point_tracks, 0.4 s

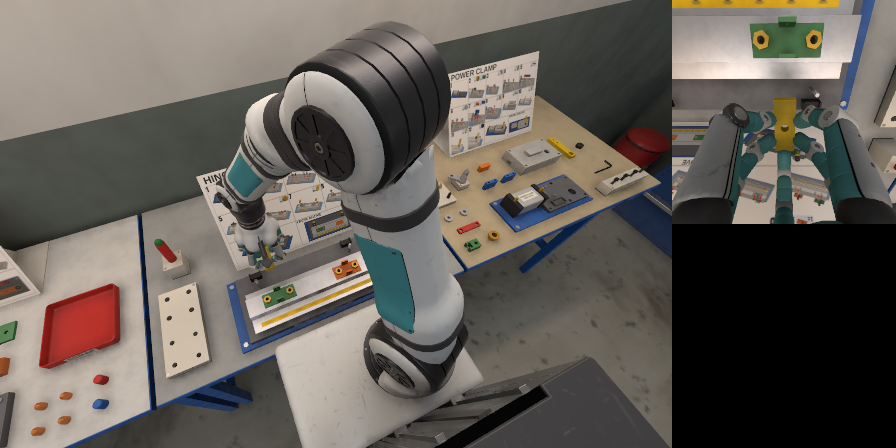R -186 76 781, 0 57 82, -86 -42 29, 33, tips 0 -28 146, 28 -7 145, 12 14 146, -16 22 145, -17 -5 146. Base. Head -23 55. Camera 818, 0 -57 -82
0: (254.3, 226.3, 0.683)
1: (272.6, 256.2, 0.774)
2: (256.6, 247.2, 0.789)
3: (0.000, -0.028, 0.146)
4: (0.028, -0.007, 0.145)
5: (0.012, 0.014, 0.146)
6: (-0.016, 0.022, 0.145)
7: (-0.017, -0.005, 0.146)
base: (0.000, 0.000, 0.000)
head: (-0.409, 0.968)

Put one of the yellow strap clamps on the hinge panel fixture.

0: (254.7, 226.2, 0.682)
1: (270.7, 254.9, 0.775)
2: (259.1, 248.4, 0.786)
3: (0.000, -0.021, 0.143)
4: (0.019, -0.013, 0.142)
5: (0.000, 0.009, 0.140)
6: (-0.010, 0.015, 0.141)
7: (-0.009, 0.003, 0.141)
base: (0.029, 0.051, 0.003)
